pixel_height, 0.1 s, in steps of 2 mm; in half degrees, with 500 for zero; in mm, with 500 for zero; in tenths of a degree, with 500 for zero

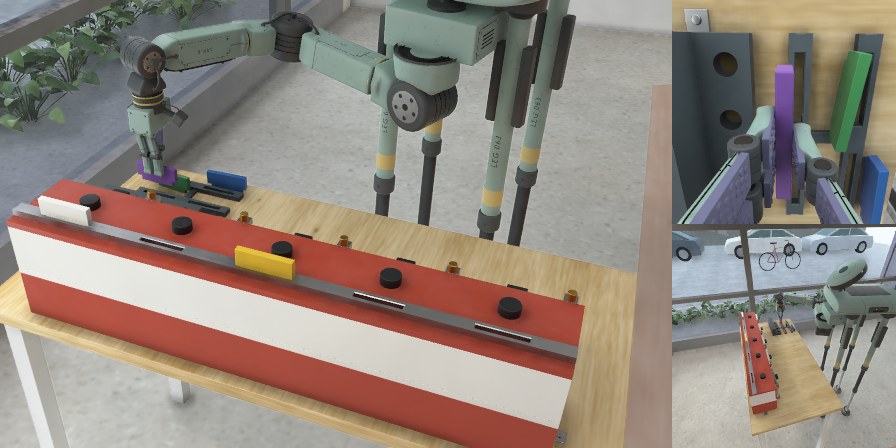R -370 821 1418, 0 100 0, 36 0 93, 11. Base. Camera 1679, 1 56 83, 100 -2 0

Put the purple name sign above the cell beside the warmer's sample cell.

R156158447500500500489 B500500500
